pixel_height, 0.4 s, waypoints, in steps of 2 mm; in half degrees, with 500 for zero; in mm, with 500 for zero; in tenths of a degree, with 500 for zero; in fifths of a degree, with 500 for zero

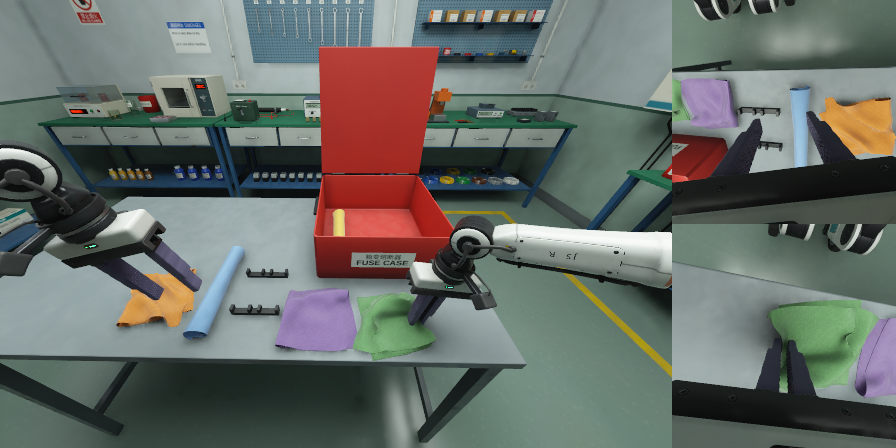R 193 501 301, -17 99 0, -99 -17 -1, 10. L -309 351 276, 20 97 13, -97 22 -8, 70. Base. Head 0 36. Camera 1317, 0 59 81, 100 0 0

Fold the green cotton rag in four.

R413318407499499514495 L174286483 B500500500 E500501
